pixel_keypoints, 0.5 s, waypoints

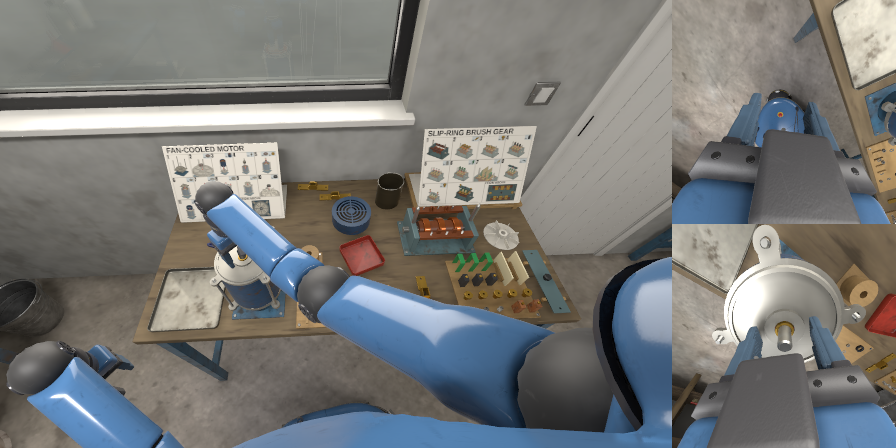R -259 81 805, 0 60 80, 67 -59 45, 64. L -498 342 656, -14 52 84, 58 -64 49, 58. Base. Head -13 53. Camera 953, 0 -60 -80

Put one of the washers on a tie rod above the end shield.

R410523437406570455429546446 L246720499 B500500500 E501500
